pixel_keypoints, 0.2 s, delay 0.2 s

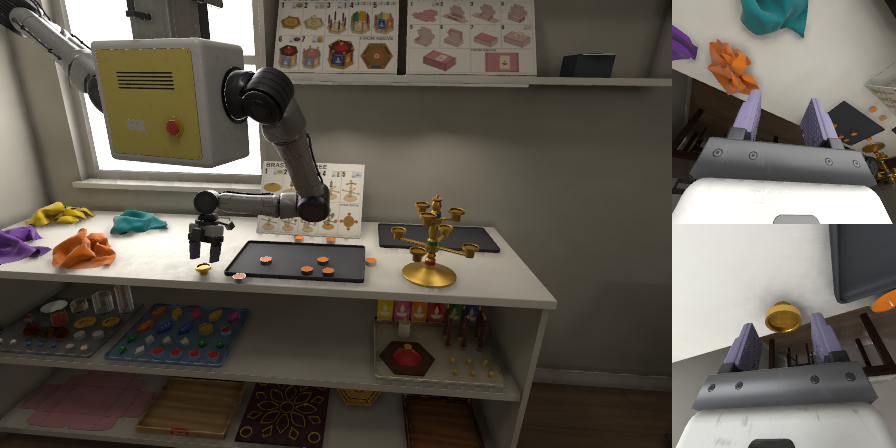R -414 103 1192, -10 99 10, 94 13 -30, 62. L -739 -320 1380, -1 94 35, 95 -10 30, 52. Base. Camera 570, 1 -94 -35

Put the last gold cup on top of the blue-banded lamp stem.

R372500507359552507381559507 L292316500 B500500500
